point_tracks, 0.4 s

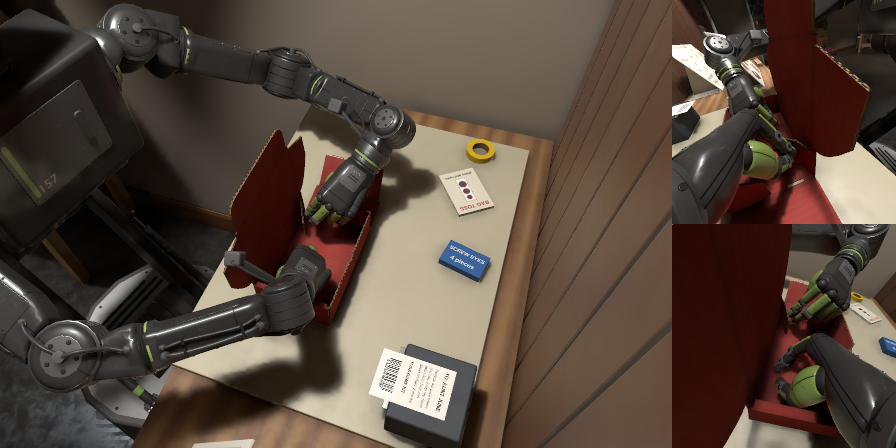R -88 98 1001, -30 36 88, 50 -73 47, 15, tips 15 40 121, 24 59 125, 9 81 121, -10 43 56, -22 42 51. L -43 -18 1044, -48 51 72, 38 -61 69, 0, tips 14 -39 124, 23 -47 125, 7 -49 125, -10 -41 60, -21 -40 55. Base. Camera 895, -3 -58 -81
0: (303.4, 256.8, 0.895)
1: (281.6, 284.3, 0.992)
2: (291.9, 269.4, 1.009)
3: (0.015, 0.040, 0.121)
4: (0.024, 0.059, 0.125)
5: (0.009, 0.081, 0.121)
6: (-0.010, 0.043, 0.056)
7: (-0.022, 0.042, 0.051)
10: (343.0, 177.2, 0.958)
11: (314.4, 210.3, 1.051)
12: (310.1, 216.6, 1.037)
13: (0.014, -0.039, 0.124)
14: (0.023, -0.047, 0.125)
15: (0.007, -0.049, 0.125)
16: (-0.010, -0.041, 0.060)
17: (-0.021, -0.040, 0.055)
base: (0.000, 0.000, 0.000)

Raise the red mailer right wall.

0: (304.8, 259.8, 0.907)
1: (284.0, 284.6, 1.006)
2: (289.9, 276.3, 1.016)
3: (0.019, 0.069, 0.107)
4: (0.020, 0.041, 0.117)
5: (0.006, 0.076, 0.124)
6: (-0.010, 0.043, 0.057)
7: (-0.022, 0.041, 0.052)
10: (344.5, 176.7, 0.959)
11: (315.7, 209.7, 1.052)
12: (311.4, 216.0, 1.038)
13: (0.015, -0.043, 0.123)
14: (0.024, -0.050, 0.125)
15: (0.006, -0.048, 0.124)
base: (0.000, 0.000, 0.001)
